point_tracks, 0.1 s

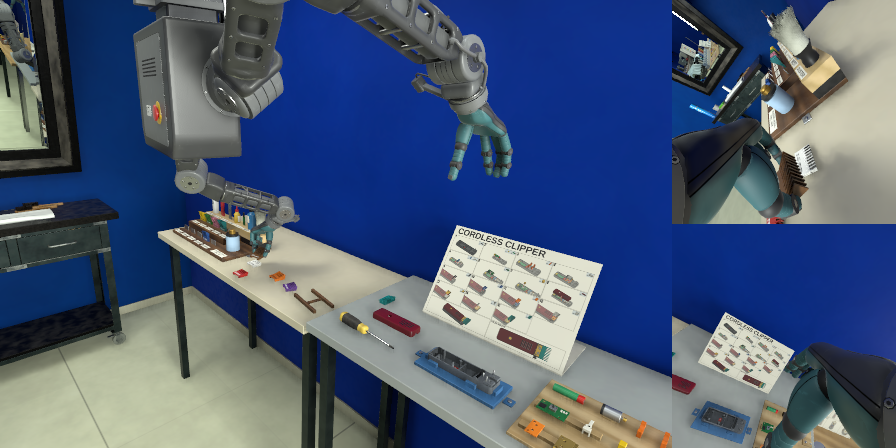R 269 -102 802, -3 95 30, 83 -14 54, 96, tips 15 -12 123, 21 106 124, 4 106 125, -13 107 122. L -306 112 1641, -18 98 9, 81 20 -55, 28, tips 15 -16 124, 15 -73 125, 6 -45 63, -10 -42 56. Base. Camera 1534, 3 -95 -30
0: (481.1, 107.2, 0.767)
1: (452.4, 173.2, 0.771)
2: (491.1, 168.9, 0.834)
3: (0.015, -0.012, 0.123)
4: (0.021, 0.106, 0.124)
5: (0.004, 0.106, 0.125)
6: (-0.013, 0.107, 0.122)
10: (263.5, 221.6, 1.630)
11: (262.7, 252.5, 1.628)
12: (254.2, 249.6, 1.654)
13: (0.015, -0.016, 0.124)
14: (0.015, -0.073, 0.125)
15: (0.006, -0.045, 0.063)
16: (-0.010, -0.042, 0.056)
base: (0.000, 0.000, 0.000)

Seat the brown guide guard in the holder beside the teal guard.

0: (481.0, 107.3, 0.767)
1: (452.2, 173.3, 0.771)
2: (491.0, 169.1, 0.833)
10: (255.4, 209.8, 1.630)
11: (256.7, 239.9, 1.647)
12: (251.1, 238.0, 1.666)
13: (0.016, -0.030, 0.122)
14: (0.017, -0.060, 0.123)
16: (-0.010, -0.042, 0.057)
